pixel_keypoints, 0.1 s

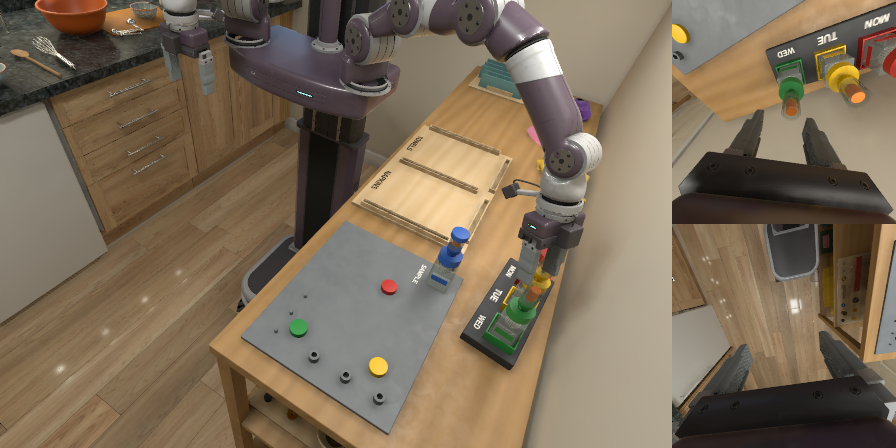R -335 -331 930, -10 71 70, 85 43 -31, 94. L 373 88 739, 1 87 49, 91 -21 35, 55. Base. Camera 1641, 10 -71 -69

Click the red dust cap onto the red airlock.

R347205501338275500374298500 L688459508687539509656552511 B500500500
